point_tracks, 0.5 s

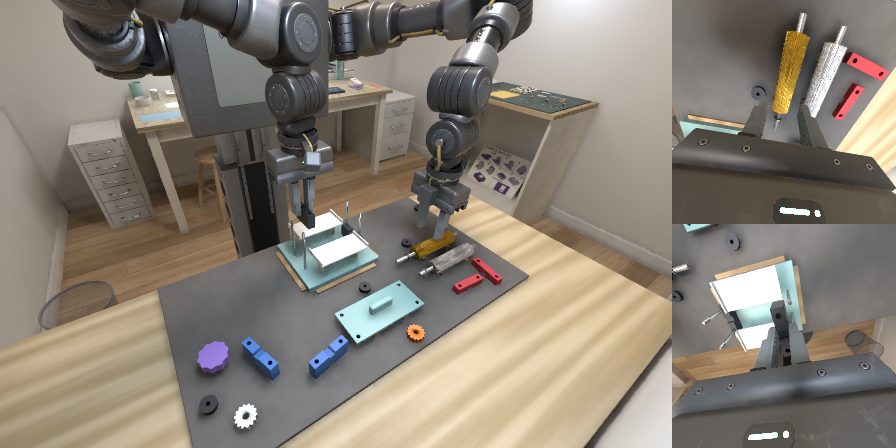R -66 -34 603, -2 80 59, -84 31 -44, 15. L 210 8 684, -2 81 59, 54 51 -67, 40. Base. Camera 497, 1 -80 -59
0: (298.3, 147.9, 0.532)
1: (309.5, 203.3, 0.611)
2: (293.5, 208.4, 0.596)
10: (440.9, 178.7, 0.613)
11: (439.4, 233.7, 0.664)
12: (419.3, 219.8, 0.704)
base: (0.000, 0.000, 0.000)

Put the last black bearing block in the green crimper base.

0: (288.6, 157.1, 0.526)
1: (299.2, 211.2, 0.606)
2: (290.1, 214.6, 0.597)
10: (440.6, 178.5, 0.613)
11: (439.2, 233.6, 0.663)
12: (419.1, 219.7, 0.704)
